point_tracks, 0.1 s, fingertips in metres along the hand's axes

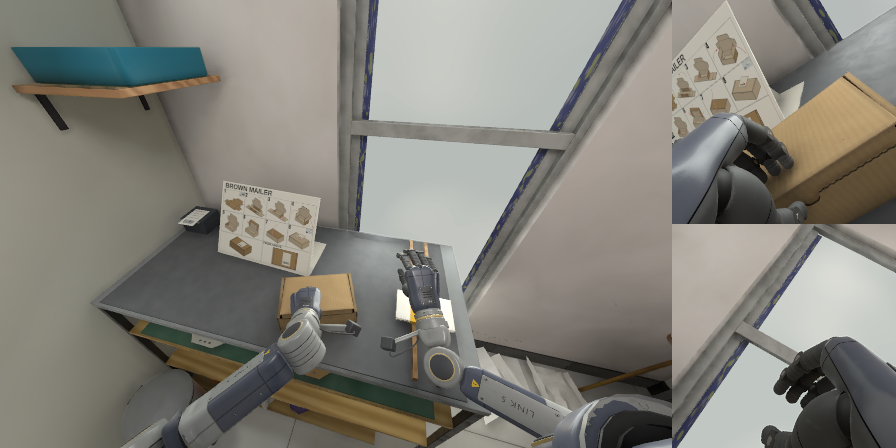R 174 107 595, -8 -31 95, -3 -95 -31, 30, tips 15 24 124, 21 69 125, 4 69 125, -13 70 121, -28 72 110. L -62 246 640, -3 58 82, 8 81 -57, 34, tips 16 -24 124, 21 -72 125, 4 -73 125, -13 -71 122, -28 -73 109. Base. Camera 1510, 0 -79 -62
0: (420.7, 289.8, 0.481)
1: (399.9, 271.5, 0.603)
2: (401.0, 254.7, 0.587)
3 thumb: (0.015, 0.024, 0.124)
4 index: (0.021, 0.069, 0.125)
5 middle: (0.004, 0.069, 0.125)
6 ring: (-0.013, 0.070, 0.121)
7 little: (-0.028, 0.072, 0.110)
10: (310.8, 296.0, 0.542)
11: (313.5, 319.0, 0.625)
12: (313.0, 299.6, 0.656)
13 thumb: (0.016, -0.024, 0.124)
14 index: (0.021, -0.072, 0.125)
15 middle: (0.004, -0.073, 0.125)
16 ring: (-0.013, -0.071, 0.122)
17 little: (-0.028, -0.073, 0.109)
base: (0.000, 0.000, 0.000)

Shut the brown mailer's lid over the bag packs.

0: (420.7, 289.8, 0.481)
1: (400.0, 271.5, 0.603)
2: (401.0, 254.7, 0.587)
4 index: (0.021, 0.070, 0.125)
5 middle: (0.004, 0.070, 0.126)
7 little: (-0.027, 0.072, 0.110)
10: (311.0, 294.3, 0.554)
11: (313.7, 321.6, 0.627)
12: (313.3, 302.0, 0.663)
13 thumb: (0.015, -0.021, 0.124)
14 index: (0.022, -0.073, 0.125)
15 middle: (0.004, -0.072, 0.125)
16 ring: (-0.013, -0.073, 0.122)
17 little: (-0.028, -0.075, 0.109)
